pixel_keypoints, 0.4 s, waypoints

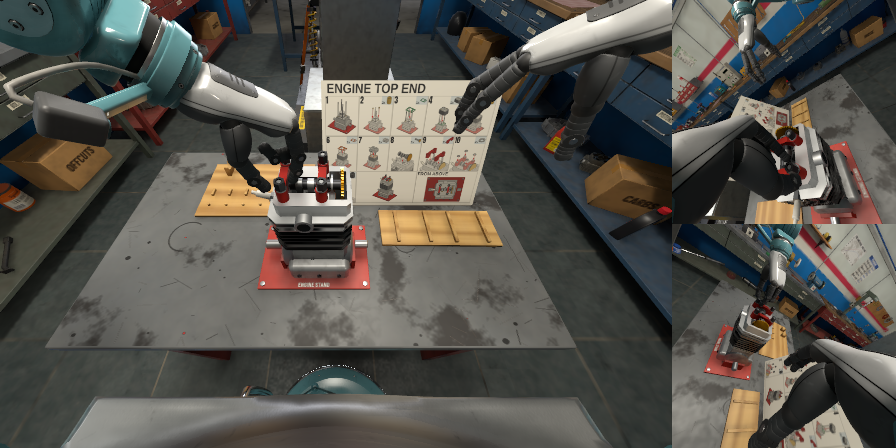R 217 -110 279, 0 58 82, -86 -41 29, 96, tips 16 -12 123, 21 105 124, 4 106 126. L -78 -60 303, 1 58 82, -91 35 -24, 12, tips 15 -28 124, 15 -67 126, 7 -44 74. Base. Head 0 55. Camera 494, 0 -57 -82

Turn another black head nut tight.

R767167499723388503625348496t500500501i500501500m500500500 L414289500433440496451427504t500499501i500501499m500500500 B500500500 E499500
